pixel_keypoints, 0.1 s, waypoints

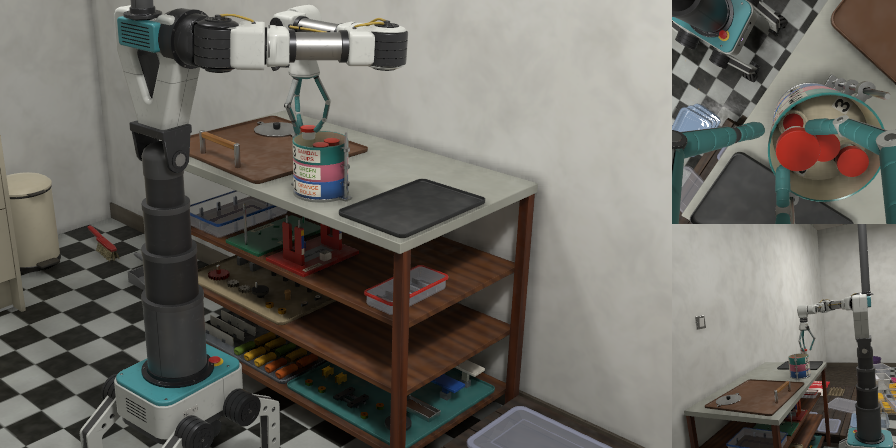R -85 -263 2652, 0 92 38, 64 -30 71, 48, tips 0 -29 199, 28 15 199, -27 14 199. Base. Camera 995, 0 -92 -39

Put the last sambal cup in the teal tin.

R468323509462389511475383507t500500500i497499500m503499500 B500501500
